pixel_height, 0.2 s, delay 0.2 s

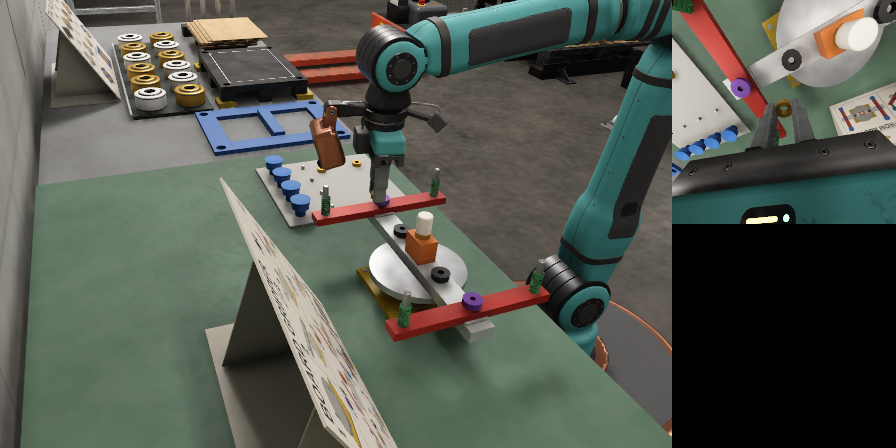R 90 479 850, 0 100 1, 15 1 -99, 20. Base. Camera 632, 2 54 84, 100 -4 0

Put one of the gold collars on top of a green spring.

R390219170499500500495
